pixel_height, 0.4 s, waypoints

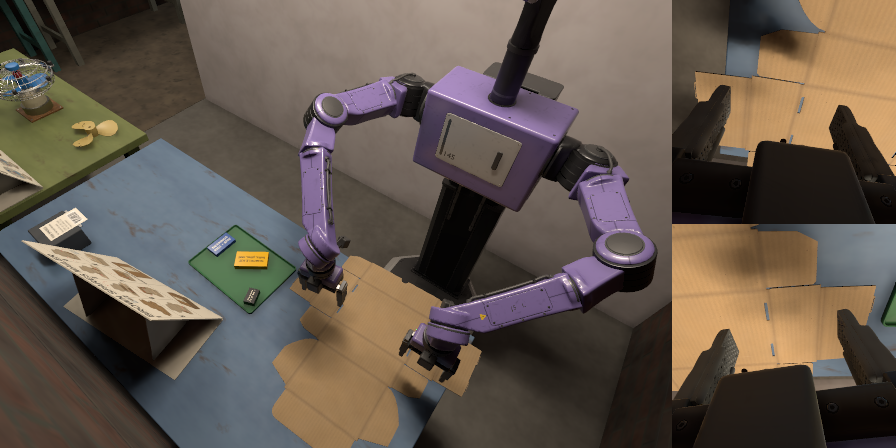R -13 891 511, 4 100 4, -89 2 46, 94. L 224 898 332, -4 100 3, -83 -5 55, 94. Base. Camera 1017, 2 77 64, 100 -2 0

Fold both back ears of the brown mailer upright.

R315295119494512501500 L422361119 B500500500
